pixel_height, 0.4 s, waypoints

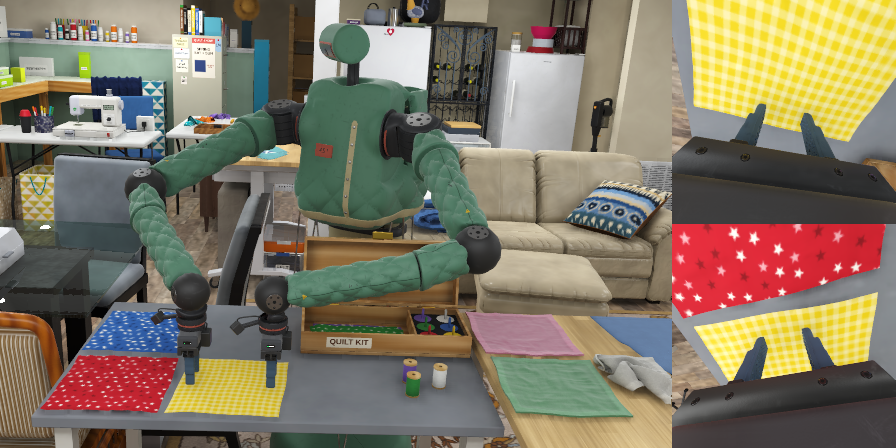R -307 805 1452, 0 100 0, -2 0 100, 50. L -118 804 1450, 0 100 0, -2 0 100, 50. Base. Camera 836, 1 28 96, 100 -5 0

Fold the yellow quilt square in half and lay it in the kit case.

R192376020 L270380019500500499500 B500500500
